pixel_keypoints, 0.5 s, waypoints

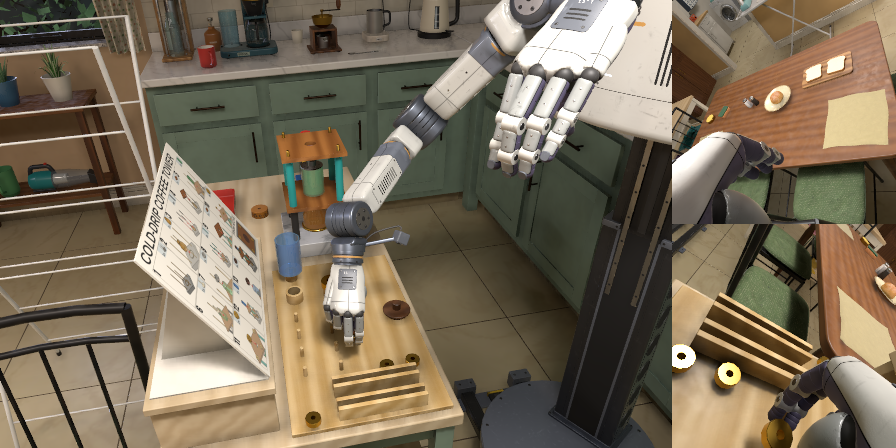R 35 212 1006, 2 85 53, -8 53 -85, 20, tips 15 28 124, 24 63 126, 7 64 125, -10 41 58, -21 40 52. L 201 -83 519, 5 85 52, 76 -37 53, 96, tips 15 12 123, 21 -106 124, 4 -106 125, -13 -107 122, -28 -104 102. Base. Camera 773, -5 -85 -52

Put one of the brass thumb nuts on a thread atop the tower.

R501490493500560491494571506t501515496i499493498m499493498r500501499l500501499 L718187500 B500500500
